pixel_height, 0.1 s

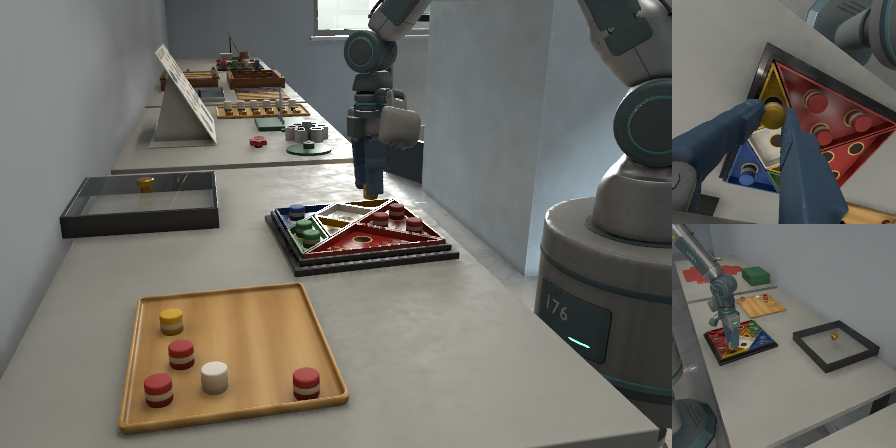R 70 328 1137, 4 100 -7, 41 -8 -91, 26. Base. Camera 394, 0 33 94, 100 0 0

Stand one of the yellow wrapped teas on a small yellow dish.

R372194052500500500494 B500500500
